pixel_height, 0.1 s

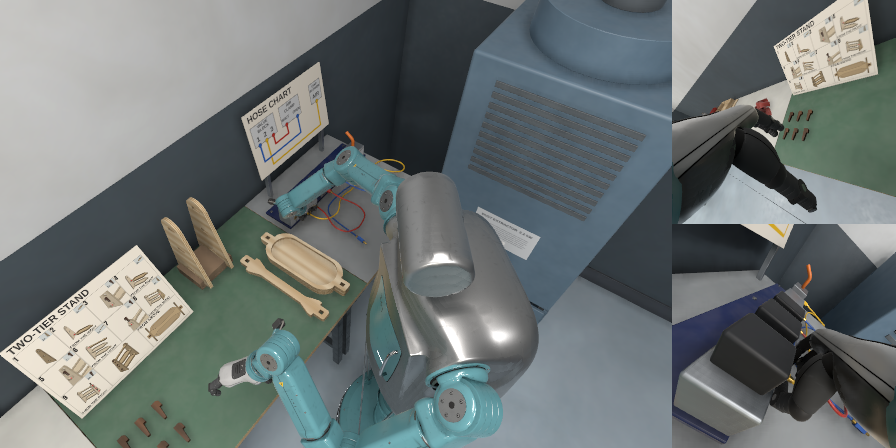R -113 1284 1050, 0 99 11, 63 -9 77, 5, tips 16 33 105, 19 61 107, 7 45 63. L -225 1029 325, 0 100 0, 99 0 15, 96, tips 15 12 123, 21 -106 124, 4 -106 125. Base. Camera 1315, 0 79 62, 100 0 0

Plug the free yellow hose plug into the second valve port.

R307213031500500500509t501494502i499506500m500499506 L242383286 B500500500
